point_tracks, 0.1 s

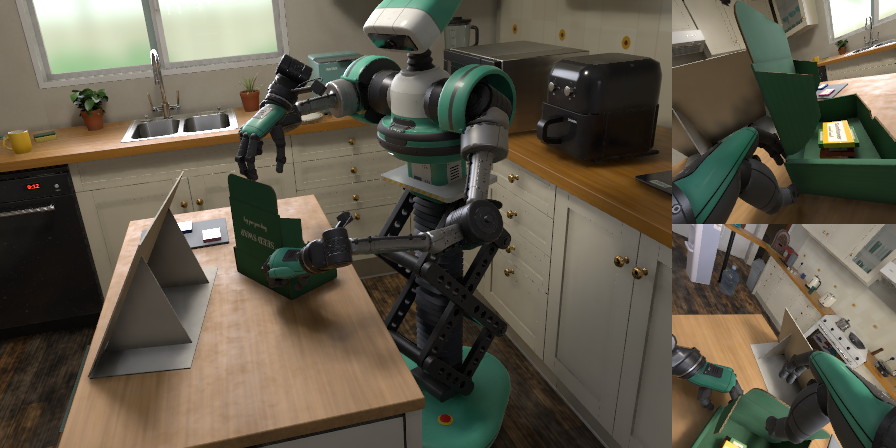R -150 -114 1227, 4 94 34, -74 26 -63, 56, tips 15 11 124, 24 82 125, 6 82 126, -10 40 66, -22 39 60. L -107 127 1277, -10 65 75, 93 33 -17, 34, tips 15 -22 124, 23 -71 125, 7 -71 125, -10 -40 66, -21 -39 60. Base. Camera 1516, -8 -92 -39
0: (260.1, 112.7, 1.186)
1: (278.8, 165.9, 1.250)
2: (249.9, 173.0, 1.203)
3: (0.015, 0.011, 0.124)
4: (0.024, 0.082, 0.125)
5: (0.006, 0.082, 0.126)
6: (-0.010, 0.040, 0.066)
7: (-0.022, 0.039, 0.060)
10: (288.3, 247.1, 1.187)
11: (297.7, 284.9, 1.272)
12: (275.3, 276.3, 1.282)
13: (0.015, -0.022, 0.124)
14: (0.023, -0.071, 0.125)
15: (0.007, -0.071, 0.125)
16: (-0.010, -0.040, 0.066)
17: (-0.021, -0.039, 0.060)
base: (0.000, 0.000, 0.000)

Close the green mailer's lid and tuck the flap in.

0: (259.4, 115.3, 1.187)
1: (277.9, 168.3, 1.252)
2: (249.8, 175.4, 1.205)
3: (0.015, 0.015, 0.124)
4: (0.024, 0.079, 0.125)
5: (0.007, 0.079, 0.125)
7: (-0.021, 0.039, 0.059)
10: (288.4, 247.0, 1.187)
11: (297.7, 284.8, 1.272)
12: (275.4, 276.3, 1.282)
14: (0.024, -0.071, 0.125)
